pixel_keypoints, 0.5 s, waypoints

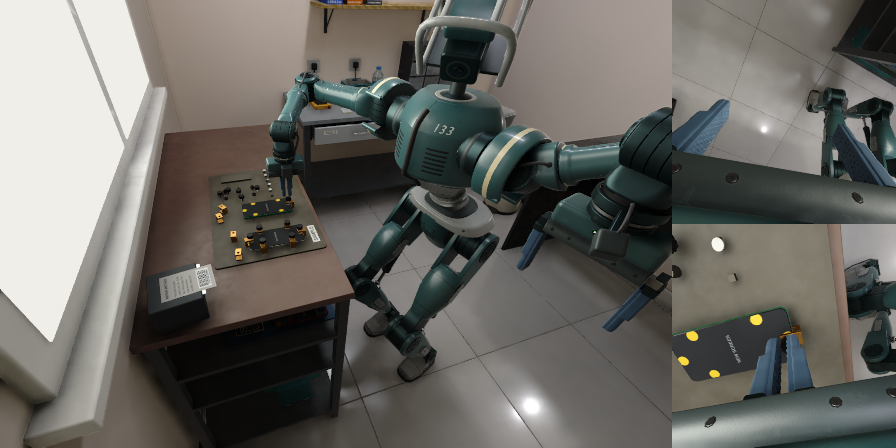R -164 -106 1062, -4 78 63, 96 -15 25, 8. L 315 88 439, -4 78 62, -54 -54 64, 110. Base. Camera 649, 4 -78 -62

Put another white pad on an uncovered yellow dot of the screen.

R432389562429438556441435559 L777493501 B500500500
